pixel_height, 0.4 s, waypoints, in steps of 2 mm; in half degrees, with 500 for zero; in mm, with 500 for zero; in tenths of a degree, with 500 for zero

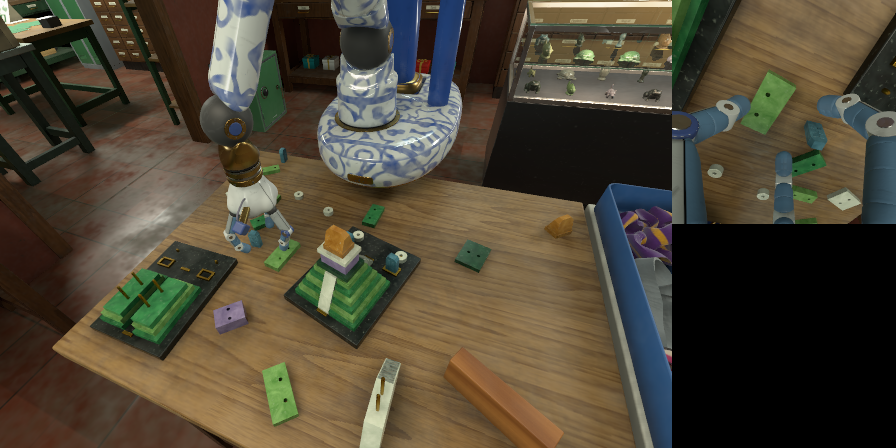R -173 453 446, 1 100 1, -87 0 49, 69, tips 0 -42 147, 37 21 146, -37 21 146. Base. Camera 1318, -5 69 72, 100 7 0

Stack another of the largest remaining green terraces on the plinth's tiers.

R274237427501501500499t500500500i500500500m500500500
